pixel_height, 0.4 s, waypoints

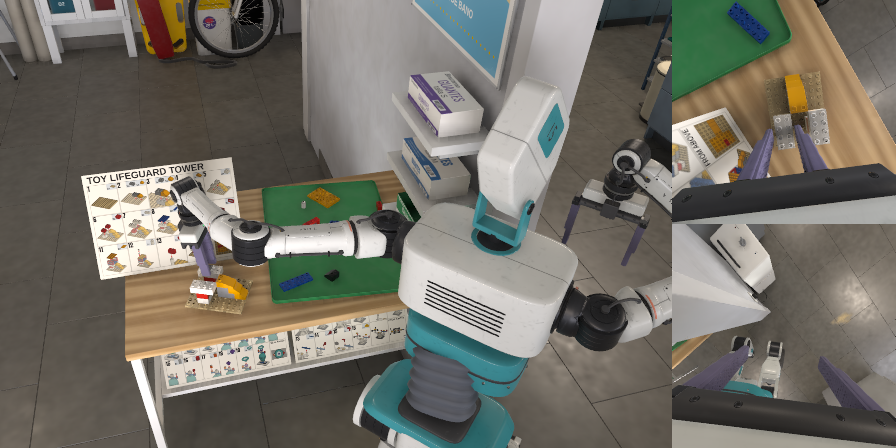R 635 943 1069, 0 100 0, 84 0 -54, 128. L -335 1170 1230, 12 99 -1, -15 0 -99, 39. Base. Camera 1246, 1 64 77, 100 -2 0

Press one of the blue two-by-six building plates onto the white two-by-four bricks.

R594247303 L219254095500483501503 B500500500
